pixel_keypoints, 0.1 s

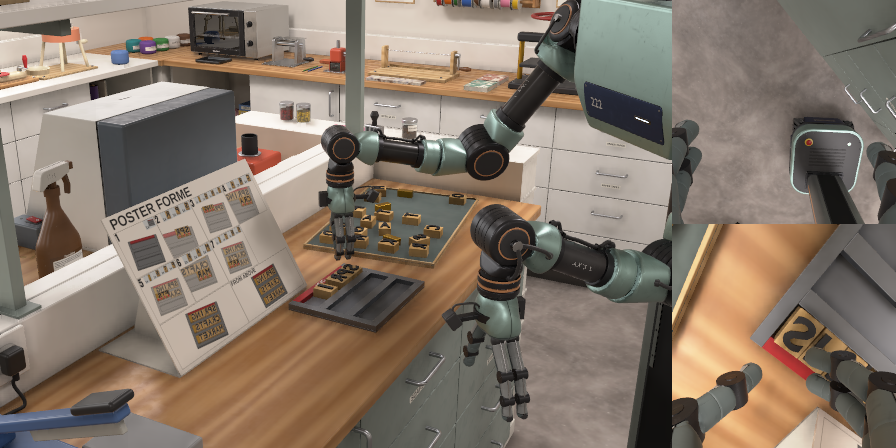R 9 53 1799, 0 93 36, 23 35 -91, 34, tips 0 -26 146, 12 25 147, -12 25 147. L 229 233 1217, 0 93 36, -29 -34 89, 126, tips 0 75 145, 12 -74 147, -12 -74 147. Base. Camera 760, 0 -93 -36

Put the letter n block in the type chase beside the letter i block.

R510445528504516524516525532t500500500i500499500m500499500 L658625500 B500500500
